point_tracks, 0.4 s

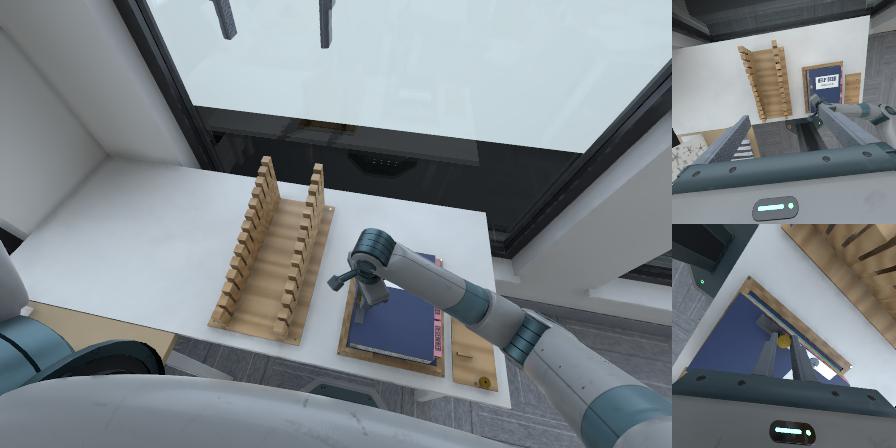R 71 202 761, -1 58 81, -35 -76 54, 24. L -82 -263 384, 0 58 81, 98 16 -12, 128. Base. Head 12 54. Camera 818, 0 -58 -82
0: (365.4, 279.3, 0.663)
1: (364.5, 305.3, 0.749)
2: (358.0, 290.6, 0.772)
10: (254.7, -104.3, 0.287)
11: (328.2, 34.6, 0.376)
12: (224.4, 25.6, 0.393)
base: (0.000, 0.000, 0.000)
head: (0.202, 0.951)

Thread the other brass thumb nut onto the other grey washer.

0: (365.6, 279.0, 0.662)
1: (365.5, 306.9, 0.745)
2: (357.4, 288.9, 0.774)
10: (254.9, -104.3, 0.286)
11: (328.3, 34.7, 0.376)
12: (224.5, 25.5, 0.393)
